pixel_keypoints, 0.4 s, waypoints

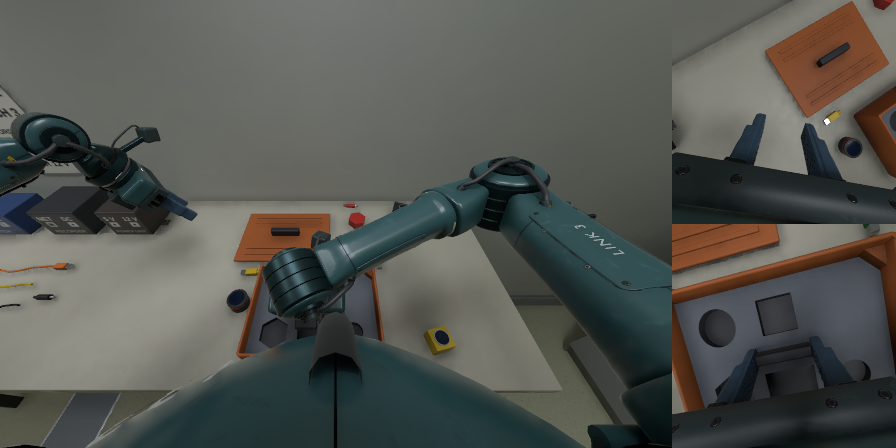R -42 158 433, 1 45 89, 100 0 -1, 59. L -332 -34 491, 30 42 86, 71 50 -50, 43. Base. Head 0 46. Camera 496, 0 -70 -72

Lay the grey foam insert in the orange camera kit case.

R471610520460624515495624515 L288427499 B500500500 E501499
